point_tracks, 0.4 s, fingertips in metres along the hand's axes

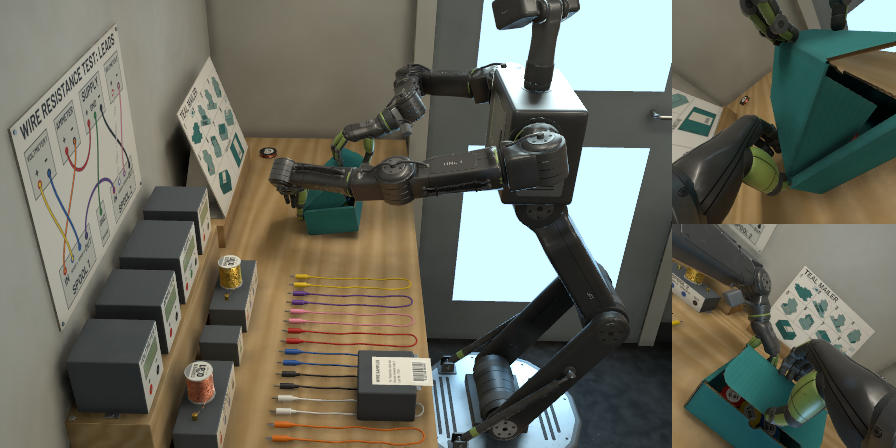R 29 -160 1934, -34 82 47, -94 -25 -24, 46, tips 14 3 124, 21 64 121, 4 64 120, -12 71 122, -27 73 109. L -89 -36 1968, 8 78 62, -6 63 -77, 35, tips 13 -23 124, 17 -74 126, 4 -72 125, -13 -72 122, -28 -74 109. Base. Camera 1051, 0 -85 -53
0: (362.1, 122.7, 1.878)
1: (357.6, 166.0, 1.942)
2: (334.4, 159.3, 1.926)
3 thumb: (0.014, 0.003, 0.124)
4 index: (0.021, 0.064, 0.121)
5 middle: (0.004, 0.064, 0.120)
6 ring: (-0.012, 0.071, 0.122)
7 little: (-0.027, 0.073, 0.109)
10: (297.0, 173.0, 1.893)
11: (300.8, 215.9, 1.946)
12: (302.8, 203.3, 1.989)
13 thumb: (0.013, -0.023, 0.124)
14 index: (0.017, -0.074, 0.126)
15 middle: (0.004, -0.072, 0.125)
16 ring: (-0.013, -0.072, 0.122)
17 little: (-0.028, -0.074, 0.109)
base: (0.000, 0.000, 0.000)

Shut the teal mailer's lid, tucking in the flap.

0: (364.3, 137.9, 1.903)
1: (355.4, 179.0, 1.965)
2: (337.9, 173.3, 1.952)
3 thumb: (0.018, 0.048, 0.115)
4 index: (0.021, 0.061, 0.122)
5 middle: (0.004, 0.068, 0.124)
6 ring: (-0.013, 0.071, 0.122)
7 little: (-0.028, 0.073, 0.109)
10: (299.6, 172.7, 1.894)
11: (303.1, 215.3, 1.949)
12: (305.7, 203.0, 1.990)
13 thumb: (0.017, -0.022, 0.124)
14 index: (0.024, -0.068, 0.125)
15 middle: (0.004, -0.071, 0.125)
16 ring: (-0.012, -0.072, 0.121)
17 little: (-0.028, -0.075, 0.109)
